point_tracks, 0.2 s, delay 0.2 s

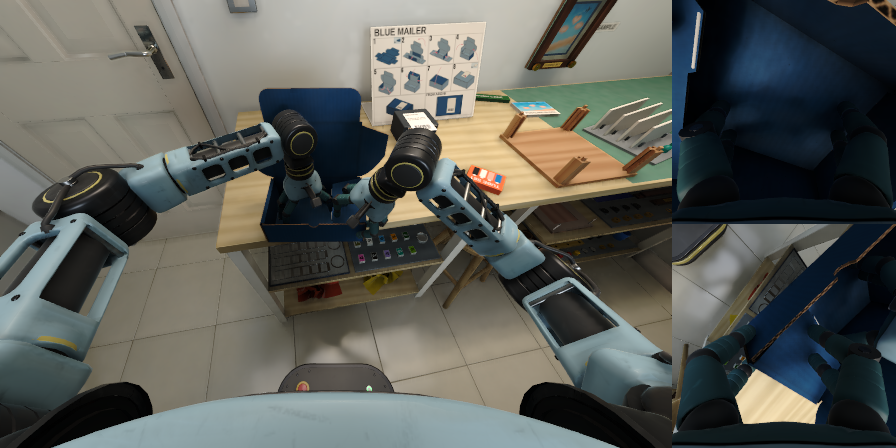R 39 -14 516, -33 35 88, -74 -68 0, 53, tips 19 -37 131, 19 32 131, -19 36 131, -19 -35 131. L -77 -31 587, 0 60 80, -89 36 -27, 112, tips 18 64 131, 19 -64 131, -19 -64 131, -19 64 131. Base. Head 0 53. Camera 1264, 0 -60 -80
0: (377.7, 192.2, 0.411)
1: (363.6, 227.5, 0.516)
2: (340.2, 206.0, 0.516)
3: (0.019, -0.037, 0.131)
4: (0.019, 0.032, 0.131)
5: (-0.019, 0.036, 0.131)
6: (-0.019, -0.035, 0.131)
10: (300.2, 175.8, 0.492)
11: (281.7, 219.9, 0.570)
12: (328.4, 202.7, 0.605)
13: (0.018, 0.064, 0.131)
14: (0.019, -0.064, 0.131)
15: (-0.019, -0.064, 0.131)
16: (-0.019, 0.064, 0.131)
base: (0.000, 0.000, 0.000)
head: (0.000, 0.923)

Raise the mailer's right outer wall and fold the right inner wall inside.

0: (375.2, 193.2, 0.420)
1: (359.8, 225.0, 0.524)
2: (349.6, 217.0, 0.526)
3: (0.019, -0.021, 0.128)
4: (0.019, 0.010, 0.126)
5: (-0.019, 0.015, 0.127)
6: (-0.019, -0.016, 0.127)
10: (301.4, 178.5, 0.499)
11: (284.7, 220.7, 0.577)
12: (326.0, 206.0, 0.611)
13: (0.019, 0.062, 0.132)
14: (0.019, -0.060, 0.133)
15: (-0.019, -0.061, 0.132)
16: (-0.019, 0.061, 0.132)
